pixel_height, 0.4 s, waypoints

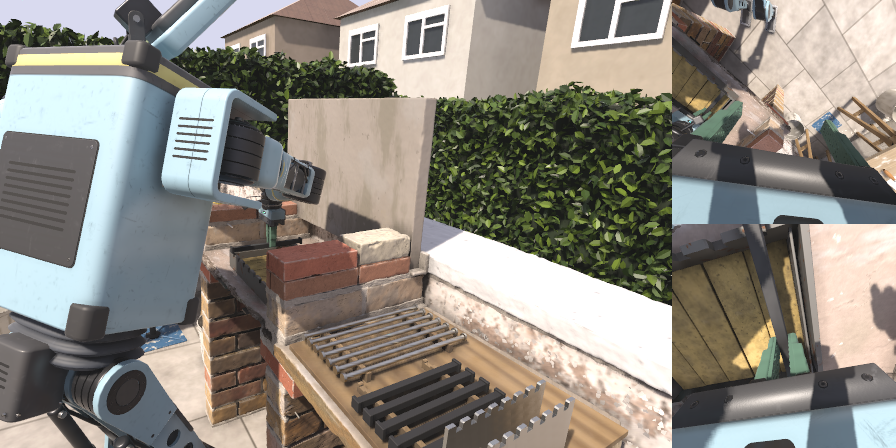R -197 425 1298, 0 100 0, -52 0 85, 14. L -563 106 1220, 0 100 0, -91 0 41, 110. Base. Camera 506, 1 26 97, 100 -5 0

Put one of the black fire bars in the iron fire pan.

R270243077500500500486 L142141400
